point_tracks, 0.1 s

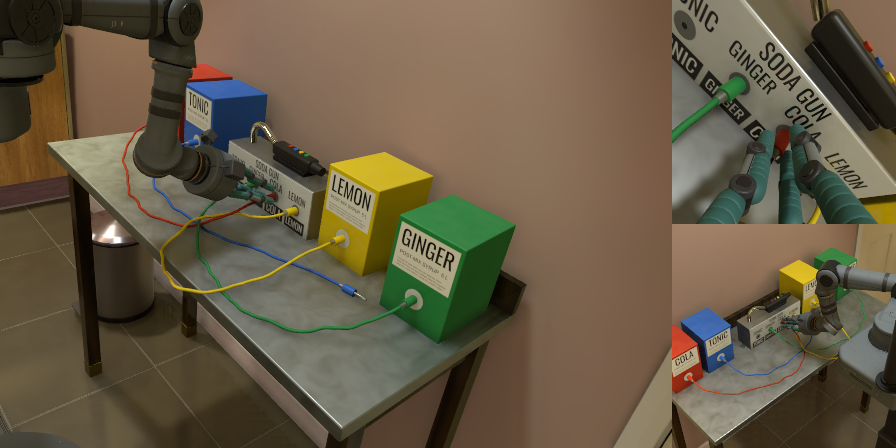R -156 -66 1209, 54 20 82, 46 -88 -9, 19. Camera 605, 15 -87 -47
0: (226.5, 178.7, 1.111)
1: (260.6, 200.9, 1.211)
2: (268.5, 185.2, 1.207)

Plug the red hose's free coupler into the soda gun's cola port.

0: (227.5, 179.8, 1.114)
1: (262.3, 199.9, 1.214)
2: (268.4, 188.0, 1.211)
